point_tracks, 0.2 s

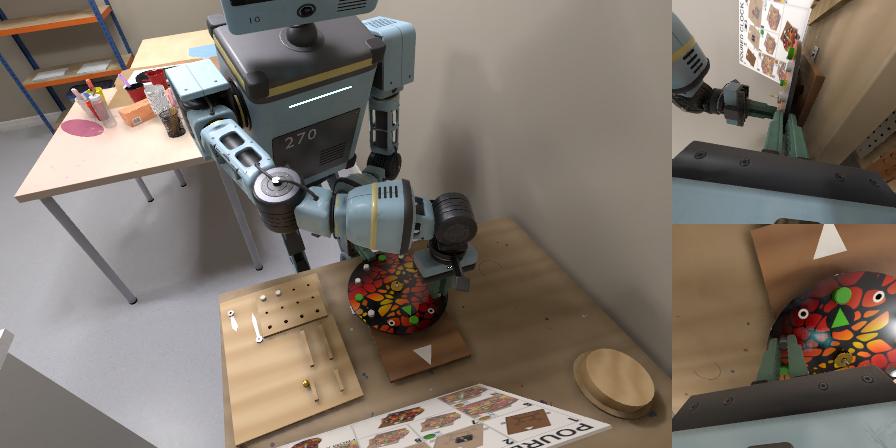R 219 142 743, 8 73 68, -96 24 -15, 12. L 83 83 849, 44 59 -67, 7 73 68, 6. Base. Camera 685, -8 -72 -69
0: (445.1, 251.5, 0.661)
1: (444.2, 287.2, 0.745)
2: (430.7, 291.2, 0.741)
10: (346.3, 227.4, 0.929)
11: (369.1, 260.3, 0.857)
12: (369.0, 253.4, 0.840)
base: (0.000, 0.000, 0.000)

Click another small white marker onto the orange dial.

0: (445.6, 253.0, 0.661)
1: (447.5, 287.2, 0.747)
2: (427.6, 293.1, 0.740)
10: (346.4, 227.3, 0.929)
11: (369.1, 259.8, 0.856)
12: (369.2, 254.4, 0.842)
